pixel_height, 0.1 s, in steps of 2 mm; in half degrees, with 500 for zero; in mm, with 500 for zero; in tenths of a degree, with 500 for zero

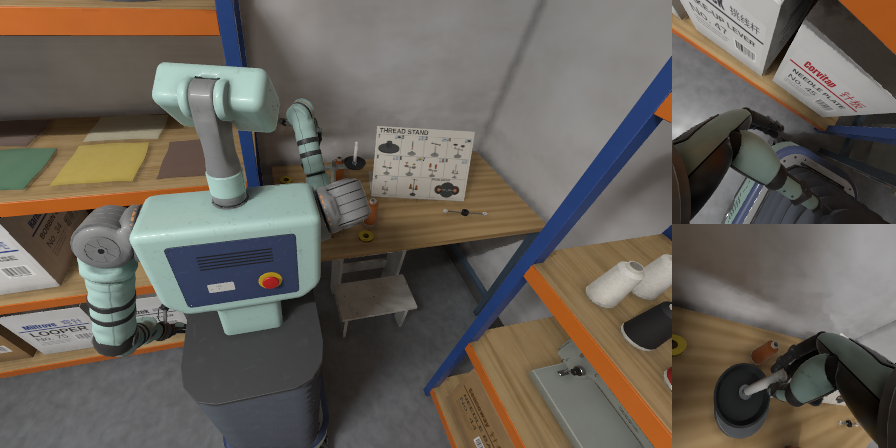R -50 634 1043, -1 100 1, 51 0 86, 7, tips 12 28 104, 21 51 106, 5 46 104. L -471 1152 568, 87 43 25, 50 -81 -32, 81, tips 13 10 103, 18 -89 104, 3 -89 105. Base. Camera 1657, 4 70 71, 100 -6 0

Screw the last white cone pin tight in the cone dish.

R313147511499450499505t500497500i500503500m500504501 L195327252500500500500 B500500500
